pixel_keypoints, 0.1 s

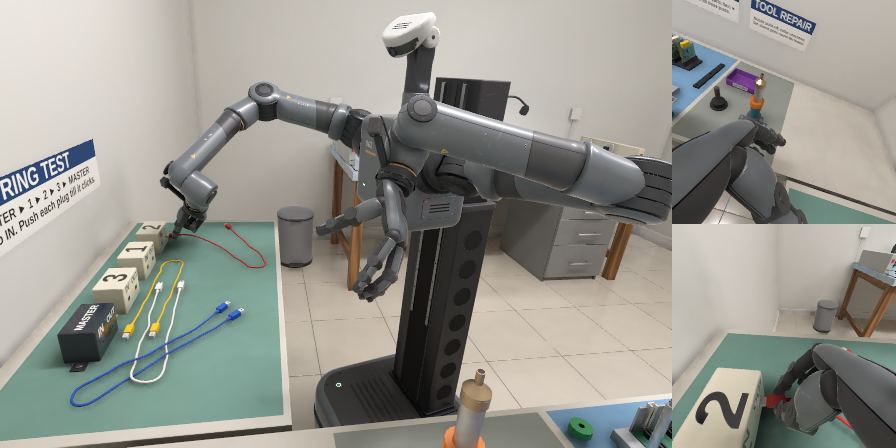R -469 27 1165, -58 78 23, 6 -24 97, 0, tips 14 38 122, 24 58 125, 6 45 63, -14 43 56. L 10 48 581, -79 61 4, -49 -68 55, 96, tips 17 13 122, 29 -106 123, 6 -107 125, -18 -107 121. Base. Camera 506, 5 -93 -36

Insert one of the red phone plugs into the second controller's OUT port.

R360465498338516494343512501t510533482i497465479m500500500r500500500 L571474500 B500500500
